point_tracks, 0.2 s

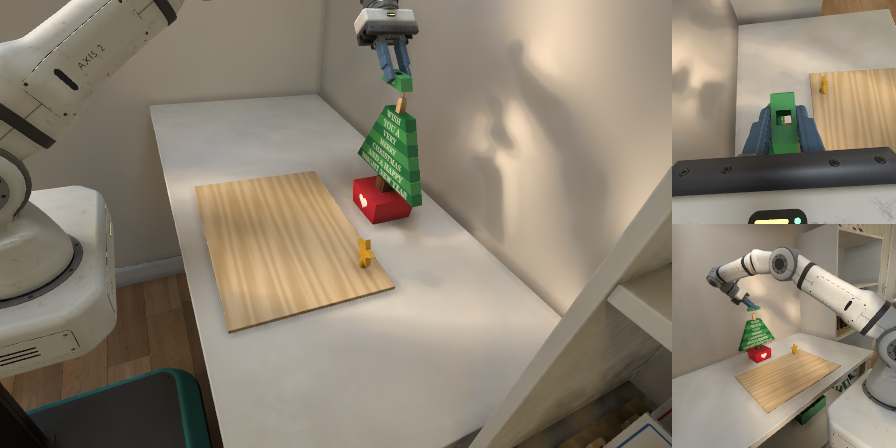R 118 -285 729, 23 97 -6, -91 19 -38, 25. Base. Camera 529, 9 -79 -61
0: (382.3, 15.2, 0.735)
1: (406.8, 73.8, 0.737)
2: (386.8, 74.7, 0.720)
base: (0.000, 0.000, 0.000)

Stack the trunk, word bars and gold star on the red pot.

0: (389.1, 19.4, 0.745)
1: (408.4, 77.3, 0.742)
2: (399.2, 77.9, 0.734)
